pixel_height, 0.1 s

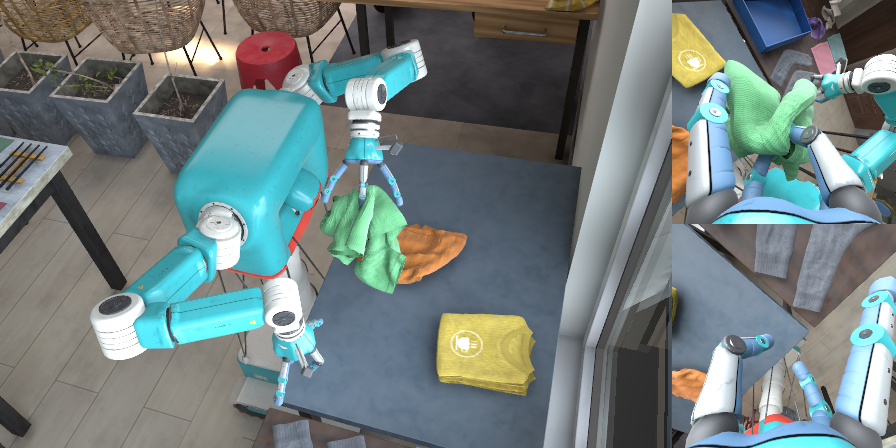R -203 1129 647, 1 100 0, -92 1 40, 34, tips 0 -24 123, 96 0 109, 0 24 123, -96 0 109. L -55 931 901, -12 71 -70, 6 -70 -72, 2, tips 0 4 124, 76 0 122, 0 -11 125, -76 0 122. Base. Camera 1369, -9 74 67, 99 12 0

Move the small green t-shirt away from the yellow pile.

R300362240500500500501t500500500i500500500m500500500r499500500 L366194436503499499498t500468470i500500500m500544454r500500500 B500500500
